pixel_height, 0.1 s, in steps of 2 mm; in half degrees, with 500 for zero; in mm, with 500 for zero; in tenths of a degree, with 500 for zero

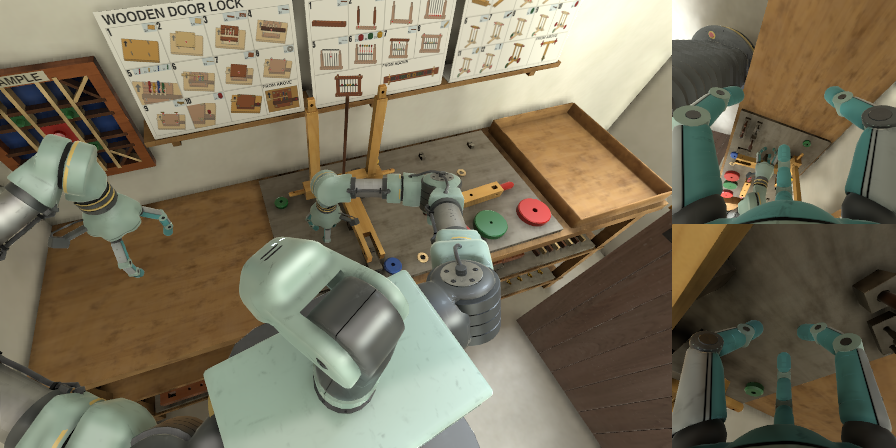R -24 908 593, -6 99 9, -77 2 -64, 43, tips 0 -36 147, 22 13 147, -23 13 147. L -396 611 355, 0 100 0, -96 0 29, 100, tips 0 58 147, 50 -29 147, -50 -29 147. Base. Camera 1780, 1 83 56, 100 -2 0

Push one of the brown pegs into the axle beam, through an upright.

R323228436499525503487t500513500i497498500m504498500 L139245584500500500501t500501500i500500500m500500500 B500500500
